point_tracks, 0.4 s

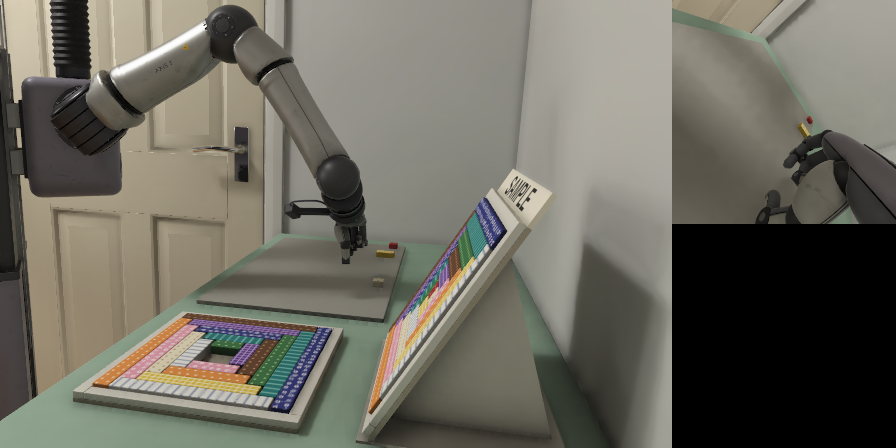R 26 68 983, 9 96 26, 20 -28 94, 17, tips 14 19 91, 14 60 91, 5 37 63, -9 34 55. Base. Camera 302, 3 -98 -19
0: (343.5, 196.9, 0.952)
1: (347.1, 262.8, 0.966)
2: (350.6, 256.0, 1.001)
3: (0.014, 0.019, 0.091)
4: (0.014, 0.060, 0.091)
5: (0.005, 0.037, 0.063)
6: (-0.009, 0.034, 0.055)
base: (0.000, 0.000, 0.000)

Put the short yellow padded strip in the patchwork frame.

0: (367.2, 189.5, 1.064)
1: (372.2, 249.1, 1.071)
2: (374.6, 244.3, 1.106)
3: (0.014, 0.018, 0.091)
5: (0.004, 0.037, 0.062)
6: (-0.008, 0.034, 0.055)
